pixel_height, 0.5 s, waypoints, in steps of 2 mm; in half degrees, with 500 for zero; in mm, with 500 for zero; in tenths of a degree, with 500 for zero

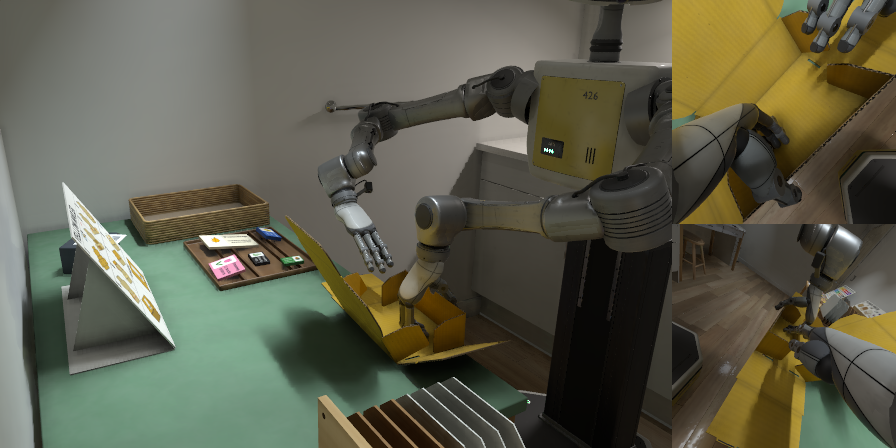R 70 525 1235, 7 99 -7, 38 -10 -92, 39, tips 31 105 101, 29 156 104, 4 166 110, -19 156 105. L 201 563 1029, 49 86 12, 84 -50 21, 64, tips 11 -4 133, 24 -82 135, 6 -85 134, -12 -85 132. Base. Camera 1396, 0 33 95, 100 0 0

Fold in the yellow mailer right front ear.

R356265434487503461499t500500500i499499500r500500499 L433321413501500498501t500496500i500495500m500495501r500500500 B500500500
